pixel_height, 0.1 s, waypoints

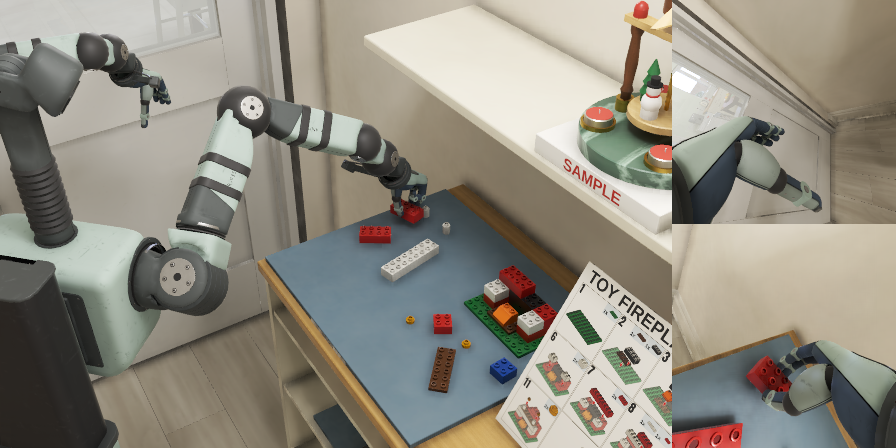R 95 1010 1373, 0 100 0, 67 0 74, 26, tips 13 20 104, 19 59 105, 6 59 105, -8 34 51. L -418 829 1499, 0 100 0, -28 0 -96, 81, tips 13 10 103, 18 -89 104, 3 -89 105, -11 -90 102. Base. Camera 1063, -3 61 80, 100 5 0

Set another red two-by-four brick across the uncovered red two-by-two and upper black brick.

R422207081500499501485t502518495i499491498m500491497r500500498 L154110234500500500500 B500500500
